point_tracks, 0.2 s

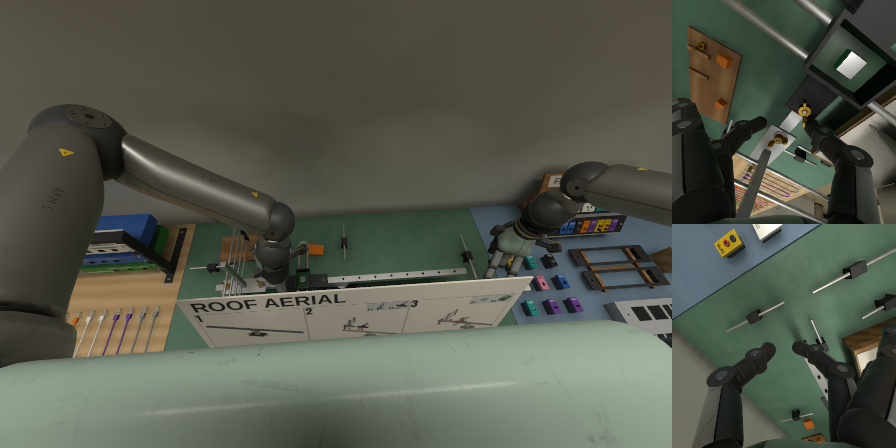R 450 91 720, 0 52 85, -32 81 -49, 18, tips 0 -19 145, 23 102 129, 0 17 147, -23 101 131. L -181 154 732, -21 43 88, 49 82 -29, 43, tips 0 33 145, 23 -98 133, 0 -28 146, -23 -102 129. Base. Camera 846, 0 -52 -85
0: (517.4, 234.3, 0.617)
1: (491.6, 248.8, 0.729)
2: (491.4, 260.4, 0.710)
3: (0.000, -0.019, 0.145)
4: (0.023, 0.102, 0.129)
5: (0.000, 0.017, 0.147)
6: (-0.023, 0.101, 0.131)
10: (272.9, 263.8, 0.627)
11: (277.7, 285.4, 0.723)
12: (268.8, 266.3, 0.742)
13: (0.000, 0.033, 0.145)
14: (0.023, -0.098, 0.133)
15: (0.000, -0.028, 0.146)
16: (-0.023, -0.102, 0.129)
base: (0.000, 0.000, 0.000)

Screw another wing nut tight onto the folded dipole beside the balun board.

0: (517.2, 234.2, 0.617)
1: (491.5, 248.7, 0.729)
2: (491.3, 260.3, 0.710)
3: (0.000, -0.018, 0.145)
4: (0.023, 0.102, 0.130)
6: (-0.023, 0.103, 0.128)
10: (271.8, 260.5, 0.631)
11: (275.6, 279.9, 0.730)
12: (268.8, 265.6, 0.744)
13: (0.000, 0.029, 0.145)
14: (0.023, -0.103, 0.129)
